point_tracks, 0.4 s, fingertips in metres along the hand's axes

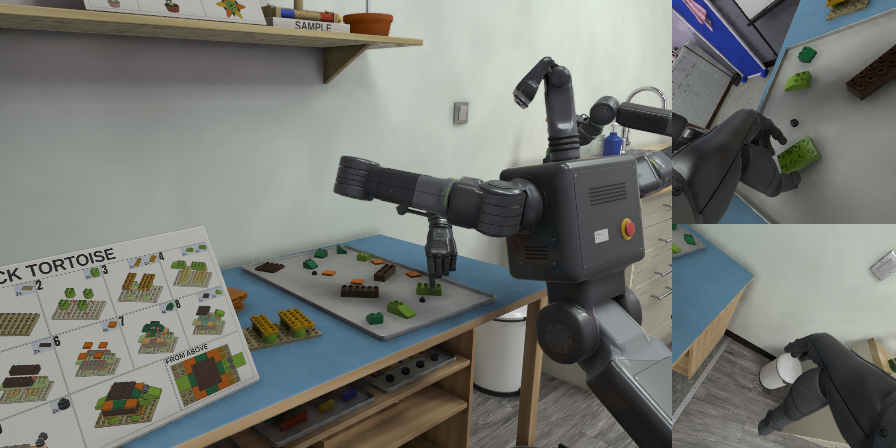R 678 -145 1705, 0 97 23, -58 -19 79, 96, tips 15 -12 123, 21 106 124, 4 106 125, -13 107 122, -28 104 102. L 247 147 1451, 0 97 23, 15 -23 96, 27, tips 15 -17 125, 15 -76 126, 7 -43 74, -10 -40 66, -21 -39 59. Base. Camera 1254, 0 -97 -23
0: (564.4, 134.4, 1.677)
1: (578.5, 177.1, 1.659)
2: (543.8, 172.5, 1.751)
3 thumb: (0.015, -0.012, 0.123)
4 index: (0.021, 0.106, 0.124)
5 middle: (0.004, 0.106, 0.125)
6 ring: (-0.013, 0.107, 0.122)
7 little: (-0.028, 0.104, 0.102)
10: (433.7, 235.1, 1.424)
11: (431.7, 277.6, 1.474)
12: (431.9, 283.6, 1.428)
13 thumb: (0.015, -0.017, 0.125)
14 index: (0.015, -0.076, 0.126)
15 middle: (0.007, -0.043, 0.074)
16 ring: (-0.010, -0.040, 0.066)
17 little: (-0.021, -0.039, 0.059)
base: (0.000, 0.000, 0.000)

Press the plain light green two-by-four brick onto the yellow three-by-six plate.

0: (564.4, 134.4, 1.677)
1: (578.5, 177.1, 1.659)
2: (543.8, 172.4, 1.751)
10: (433.3, 239.5, 1.426)
11: (431.4, 282.4, 1.472)
12: (431.5, 287.2, 1.436)
13 thumb: (0.015, -0.024, 0.125)
14 index: (0.015, -0.066, 0.126)
16 ring: (-0.010, -0.041, 0.066)
